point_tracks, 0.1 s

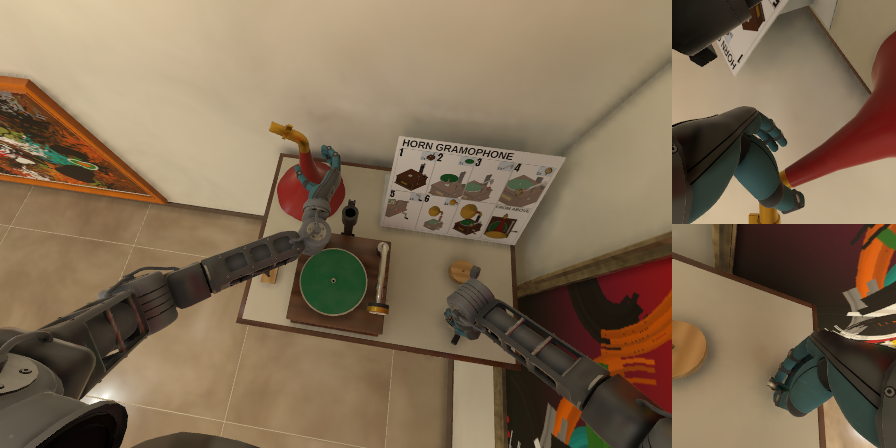R 314 254 861, -30 19 94, 77 63 11, 10, tips 15 37 123, 24 62 125, 6 62 125, -10 43 56. L -63 -162 827, -52 -75 41, -85 49 -17, 66, tips 15 -6 124, 21 -87 126, 4 -88 125, -13 -87 121. Base. Head 24 69. Camera 939, 0 -36 -93
0: (482.0, 320.1, 0.749)
1: (445.9, 312.6, 0.859)
2: (453.8, 319.2, 0.862)
3: (0.015, 0.037, 0.123)
4: (0.024, 0.062, 0.125)
5: (0.006, 0.062, 0.125)
6: (-0.010, 0.043, 0.056)
10: (334.7, 193.9, 0.778)
11: (296.8, 169.0, 0.820)
12: (325.1, 153.8, 0.835)
13: (0.015, -0.006, 0.124)
14: (0.021, -0.087, 0.126)
15: (0.004, -0.088, 0.125)
16: (-0.013, -0.087, 0.121)
base: (0.000, 0.000, 0.000)
head: (0.421, 1.198)

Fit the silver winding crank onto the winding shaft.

0: (488.6, 319.2, 0.755)
1: (448.9, 308.9, 0.861)
2: (452.6, 314.3, 0.865)
3: (0.017, 0.053, 0.117)
4: (0.022, 0.054, 0.122)
5: (0.005, 0.052, 0.121)
10: (334.8, 194.1, 0.778)
11: (296.8, 169.2, 0.820)
12: (325.3, 154.0, 0.835)
16: (-0.013, -0.088, 0.121)
